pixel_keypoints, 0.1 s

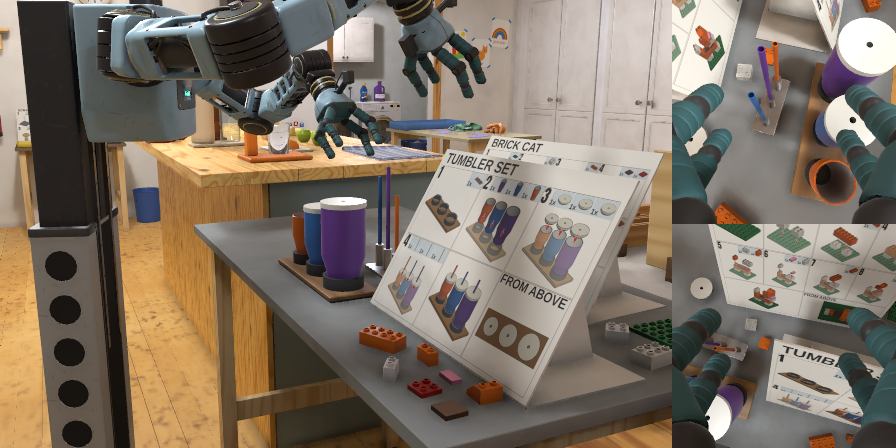R 192 -237 1134, 47 70 54, 63 16 -76, 84, tips 19 -50 131, 19 51 131, -19 50 131, -19 -50 131. L 37 -158 1356, 40 82 -40, -82 12 -57, 82, tips 18 49 131, 19 -49 131, -19 -49 131, -19 49 131. Base. Camera 386, -1 -98 -21

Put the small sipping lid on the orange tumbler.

R583199500588289501637290498t500500500i500500500m500501500r500499500 L505324524513393526549388534t500500500i500500500m500500500r500500500 B500500500
